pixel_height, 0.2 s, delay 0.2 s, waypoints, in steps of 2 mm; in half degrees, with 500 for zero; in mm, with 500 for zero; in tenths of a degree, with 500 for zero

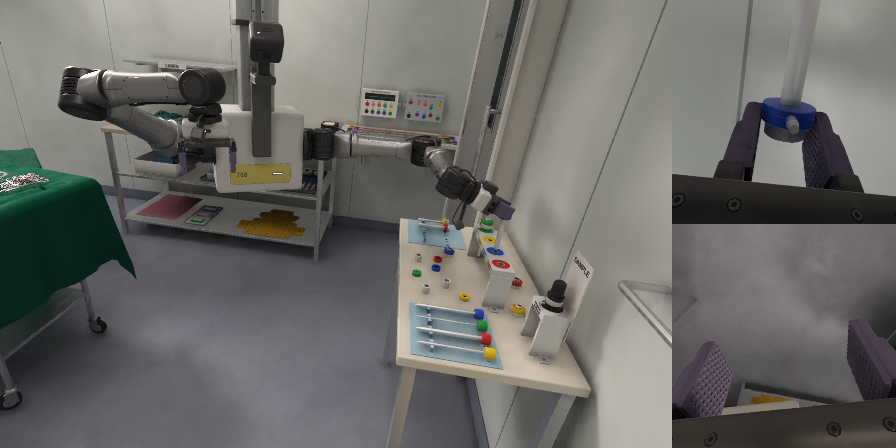R -272 280 850, 0 100 0, -94 0 -33, 94. L 516 403 1011, 92 35 -15, 16 0 99, 36. Base. Camera 1464, 3 43 90, 100 -7 0

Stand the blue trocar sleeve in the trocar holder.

R208165592 L504212525500500501464 B500500499
